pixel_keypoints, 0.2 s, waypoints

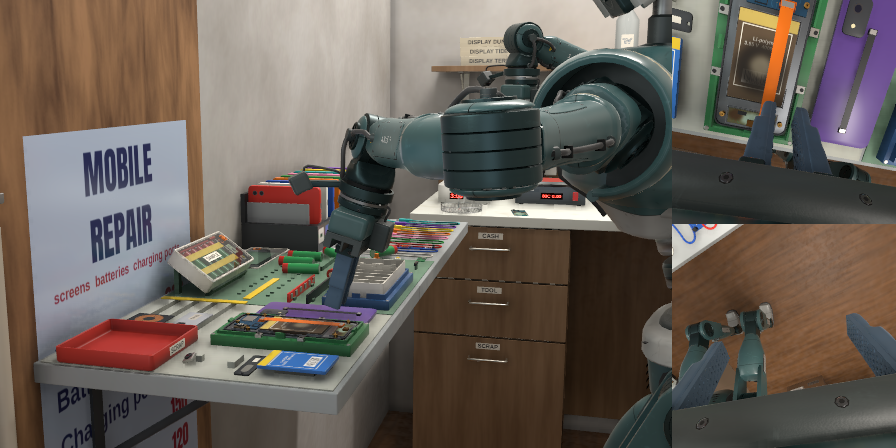R 362 -154 1633, -1 98 17, 52 -15 84, 110. L 2 93 1070, -25 94 24, 28 -17 95, 17. Base. Camera 1230, -1 -99 -17

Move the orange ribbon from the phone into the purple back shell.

R683292500 L521487488501612489493624488
